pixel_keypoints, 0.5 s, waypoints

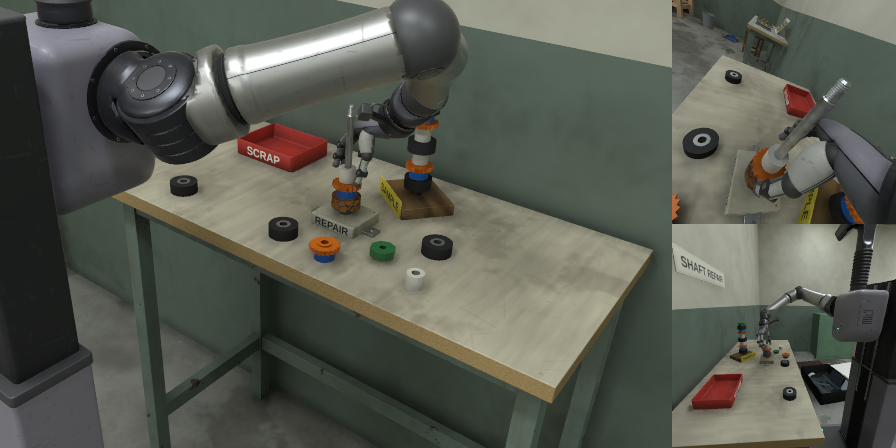R 22 -89 1190, -36 87 33, -38 -46 80, 60, tips 13 3 105, 20 75 105, 5 76 105, -8 34 55. Base. Camera 1396, 4 -87 -48

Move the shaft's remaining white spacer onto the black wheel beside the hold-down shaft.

R539319500518427511506409489t500516500i500480500m500482500r500500499 B500500500
